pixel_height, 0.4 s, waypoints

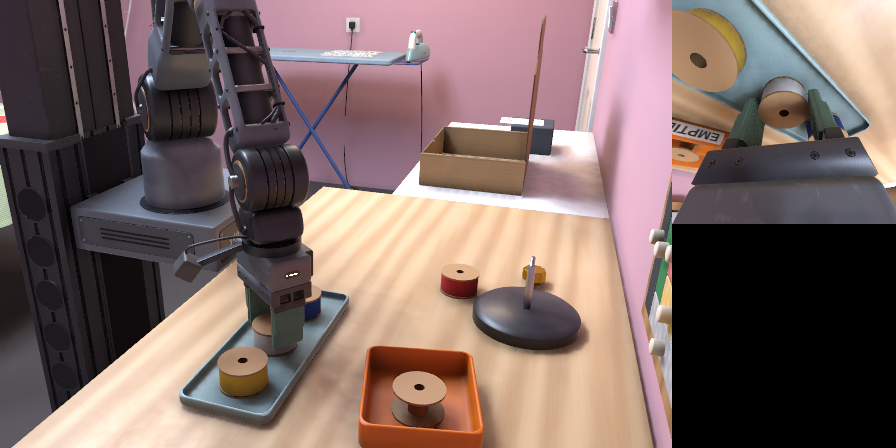R -75 390 651, 0 100 0, -54 -1 84, 55. Base. Camera 426, 0 37 93, 100 0 0

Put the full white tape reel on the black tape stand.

R275313048500502500496 B500500500
